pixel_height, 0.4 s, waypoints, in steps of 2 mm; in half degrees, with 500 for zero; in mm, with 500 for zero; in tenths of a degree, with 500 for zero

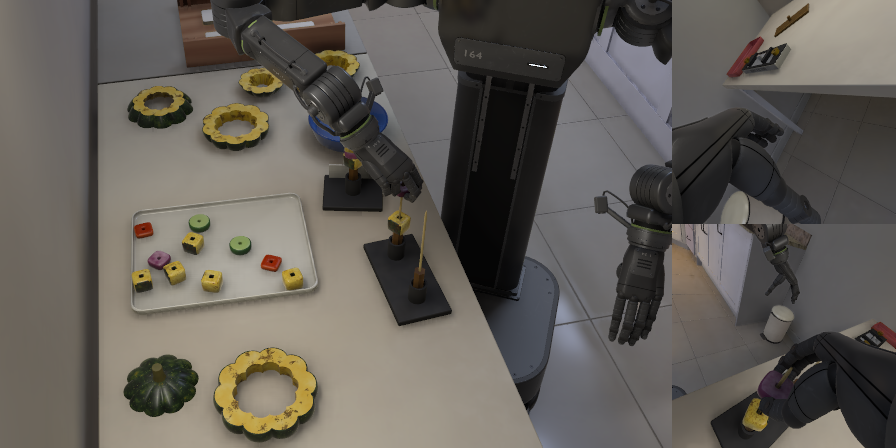R 109 876 990, 22 96 20, 69 -1 -72, 26, tips 18 20 104, 21 59 105, 6 57 103, -9 36 47, -18 36 43. L 439 964 799, 0 100 0, 31 0 95, 81, tips 13 10 103, 18 -89 104, 3 -90 105, -11 -90 102, -24 -88 86. Base. Camera 1850, 0 70 72, 100 0 0

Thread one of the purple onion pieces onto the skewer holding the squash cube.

R399203467501500501485t498530488i497483495m499487496r500500500l500500500 L617312443500500500500 B500500500
